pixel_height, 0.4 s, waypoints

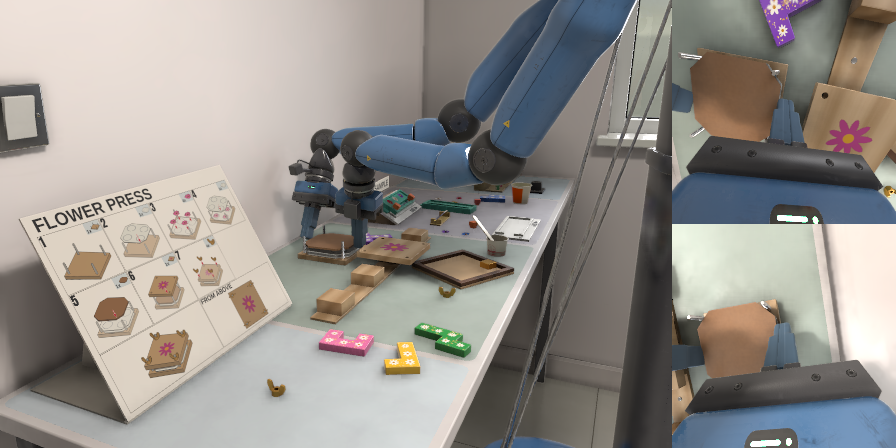R -76 400 1323, -21 88 -42, -89 0 45, 0. L 47 403 1270, 1 98 21, 89 8 -45, 0. Base. Camera 443, 0 27 96, 100 2 0

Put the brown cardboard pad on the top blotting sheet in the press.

R305236035500500500500 L360243033500500500501 B500500500
